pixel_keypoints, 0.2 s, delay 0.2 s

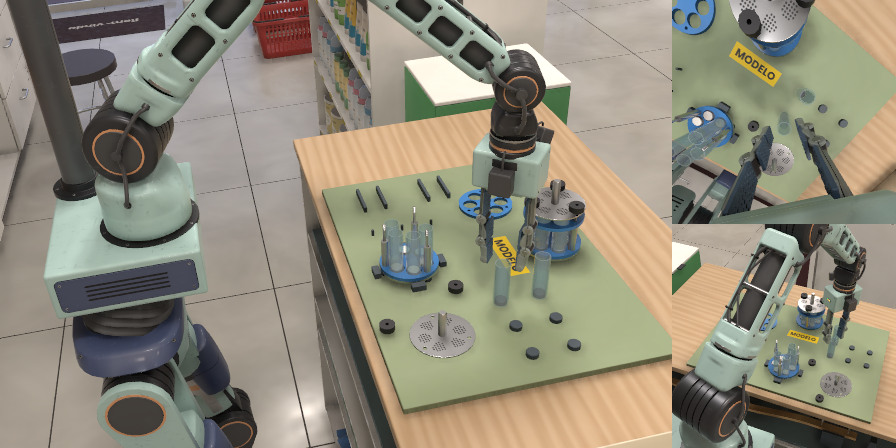R 256 42 1187, 6 82 56, 88 22 -42, 42. Base. Camera 832, -7 -82 -56

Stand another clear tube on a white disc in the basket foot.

R671452506 B500500500
